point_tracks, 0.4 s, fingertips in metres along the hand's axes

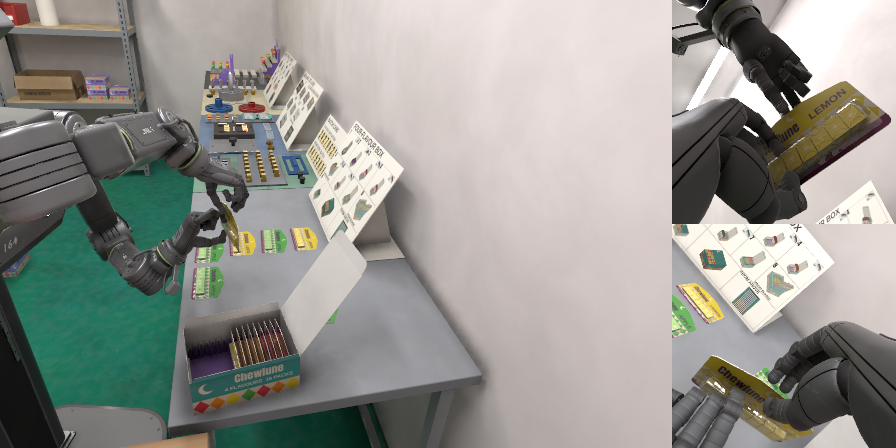R -219 -35 870, 0 85 53, 88 -25 40, 12, tips 12 27 104, 20 51 105, 5 51 105, -8 34 55, -18 33 50. L -232 2 916, 91 -15 39, -6 87 49, 8, tips 14 -24 90, 15 -52 92, 6 -37 53, -9 -35 47, -18 -35 43. Base. Camera 643, 6 -87 -49
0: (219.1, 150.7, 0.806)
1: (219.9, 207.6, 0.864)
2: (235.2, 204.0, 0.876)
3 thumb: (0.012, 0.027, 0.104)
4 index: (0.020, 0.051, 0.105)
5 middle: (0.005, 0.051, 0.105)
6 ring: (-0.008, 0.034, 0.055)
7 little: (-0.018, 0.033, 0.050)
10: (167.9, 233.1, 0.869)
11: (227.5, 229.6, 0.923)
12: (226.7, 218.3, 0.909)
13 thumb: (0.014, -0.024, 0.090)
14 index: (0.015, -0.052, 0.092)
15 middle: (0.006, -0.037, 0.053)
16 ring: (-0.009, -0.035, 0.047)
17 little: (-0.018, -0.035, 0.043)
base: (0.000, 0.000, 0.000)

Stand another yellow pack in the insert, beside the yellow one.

0: (219.4, 152.4, 0.808)
1: (222.9, 208.5, 0.868)
2: (232.6, 206.2, 0.876)
3 thumb: (0.012, 0.035, 0.105)
4 index: (0.020, 0.041, 0.106)
5 middle: (0.005, 0.042, 0.106)
7 little: (-0.018, 0.033, 0.049)
10: (167.9, 233.1, 0.869)
11: (227.3, 228.0, 0.921)
12: (226.8, 219.9, 0.911)
13 thumb: (0.015, -0.032, 0.087)
14 index: (0.016, -0.044, 0.087)
16 ring: (-0.009, -0.036, 0.047)
17 little: (-0.018, -0.034, 0.044)
